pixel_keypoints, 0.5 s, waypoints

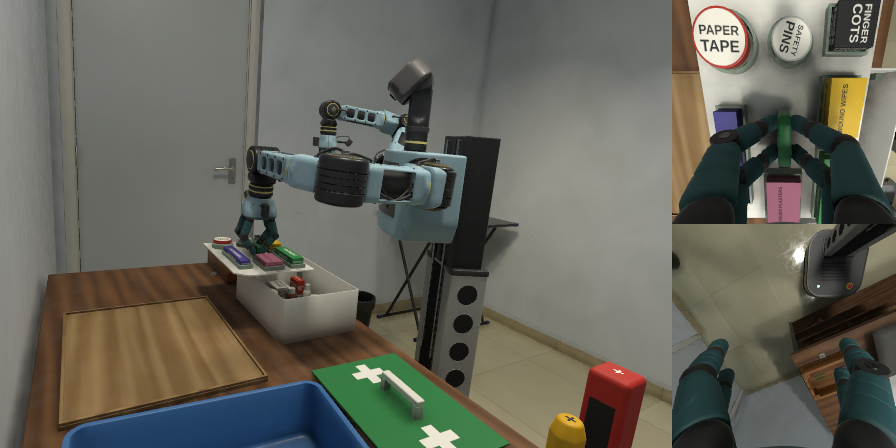R -39 -190 1550, -8 98 19, 10 20 -98, 112, tips 19 -66 131, 19 66 131, -19 66 131, -19 -66 131. L -204 57 1068, -15 95 29, 86 -2 52, 7, tips 19 12 130, 19 -11 131, -19 -11 131, -19 13 131. Base. Camera 439, 8 -98 -19

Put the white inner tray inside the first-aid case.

R491372500487419500490423500 L463481488459549487452549490t500482491i500530481m500531480r500468481 B500500500
